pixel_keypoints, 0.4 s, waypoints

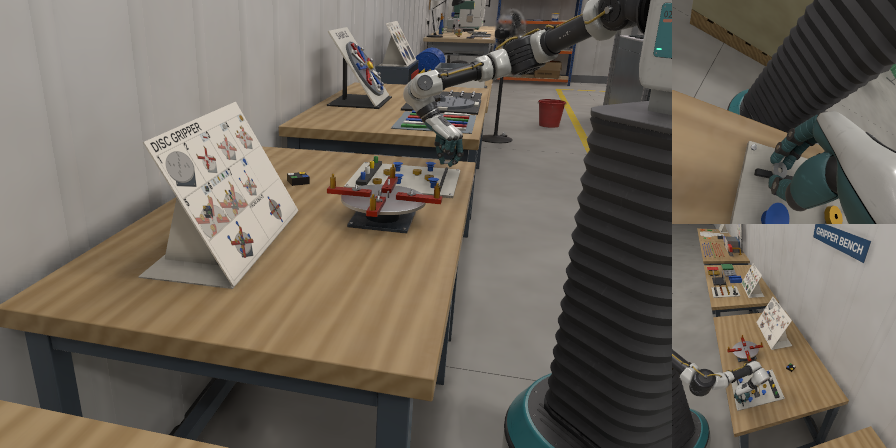R 332 -188 1773, -1 93 37, 85 20 -49, 11, tips 15 33 124, 25 58 126, 7 60 125, -10 41 57, -22 41 52. Base. Camera 1327, 1 -93 -36

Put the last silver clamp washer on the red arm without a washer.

R612332488606392488612394491t501508498i499496499m500496498r499501499l500500500 B500500500
